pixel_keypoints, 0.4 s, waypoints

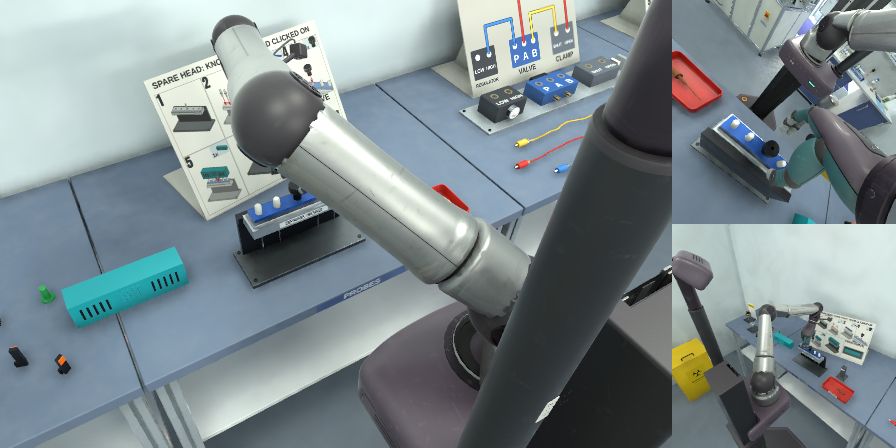R -76 -88 933, -2 71 71, 64 55 -53, 64, tips 15 7 124, 24 86 125, 7 86 125, -10 40 66, -21 40 60. Base. Camera 1657, 1 -70 -71

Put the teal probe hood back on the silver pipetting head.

R399346461382436438432433492t500500500i500500500m500501500r500500500l500499500
